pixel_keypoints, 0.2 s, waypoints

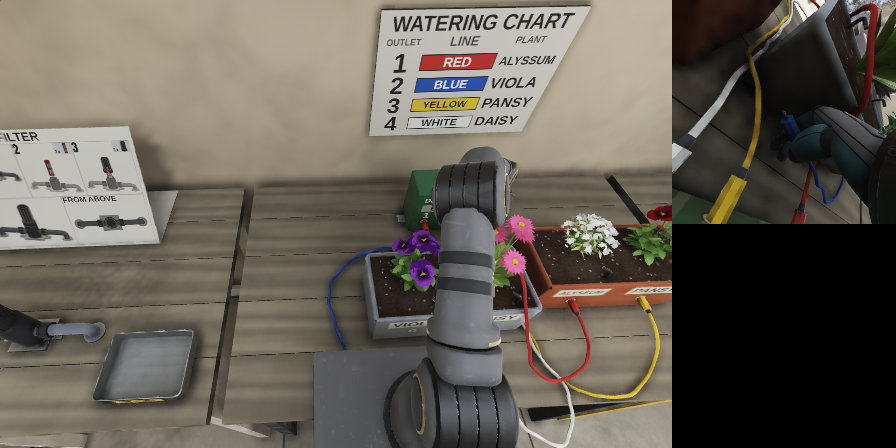R 302 58 810, -22 38 90, -15 90 -42, 0, tips 13 48 99, 19 40 104, 4 34 100. Base. Head -3 53. Camera 1558, 0 -60 -80

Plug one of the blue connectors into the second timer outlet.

R646511510617530508617541509t501498501i499497499m500504502
